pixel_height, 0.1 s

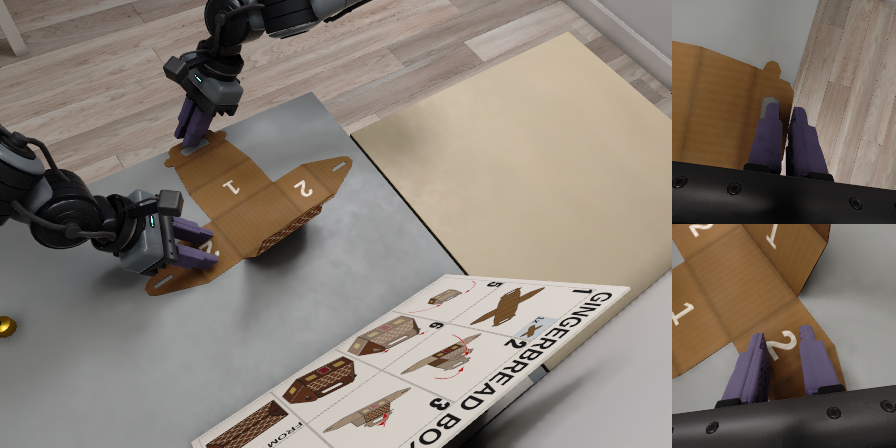R -102 661 326, 64 74 18, 28 -1 -96, 30. L -152 663 529, -37 86 -34, -67 1 74, 11. Base. Camera 681, 12 86 50, 99 -13 0

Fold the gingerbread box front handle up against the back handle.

R202247017500500500501 L188135014500500500498 B500500500
